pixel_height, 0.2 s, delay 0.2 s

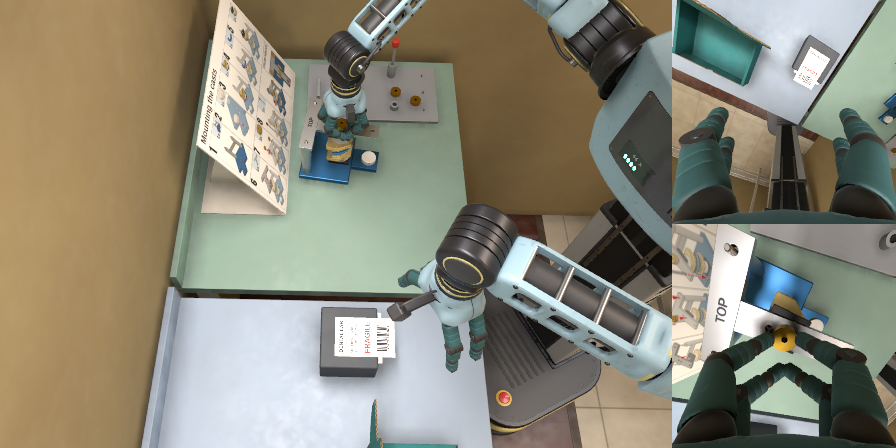R 37 999 764, 0 100 0, 97 0 24, 18, tips 19 -17 130, 19 18 130, -19 5 126, -19 -5 127. L 158 754 260, 0 100 0, -43 0 90, 112, tips 19 66 131, 19 -66 131, -19 -66 131, -19 66 131. Camera 1139, 2 88 47, 100 -2 0

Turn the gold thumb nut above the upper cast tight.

R339128141500543500485t500524489i500463478m500477485r500523484 L438315386500500500500
